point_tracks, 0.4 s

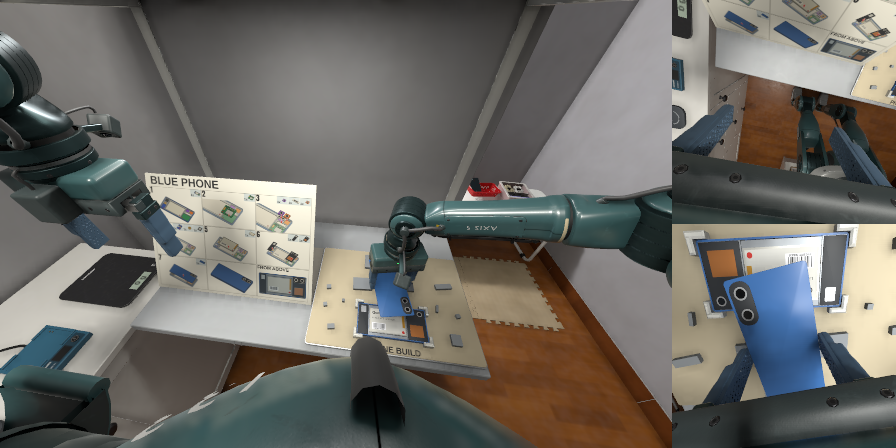R 131 142 545, 0 73 68, -100 4 -4, 76. L -289 26 319, 1 73 68, 99 8 -9, 110. Base. Camera 542, 0 -73 -68
0: (398.3, 248.9, 0.463)
1: (408.4, 280.3, 0.546)
2: (369.5, 282.3, 0.543)
10: (61.6, 164.9, 0.237)
11: (174.6, 245.4, 0.313)
12: (91.8, 237.3, 0.325)
base: (0.000, 0.000, 0.000)

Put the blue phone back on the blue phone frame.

0: (401.7, 265.6, 0.437)
1: (402.4, 284.4, 0.542)
2: (379.1, 310.2, 0.495)
10: (61.1, 164.4, 0.237)
11: (174.4, 245.1, 0.313)
12: (91.5, 237.0, 0.325)
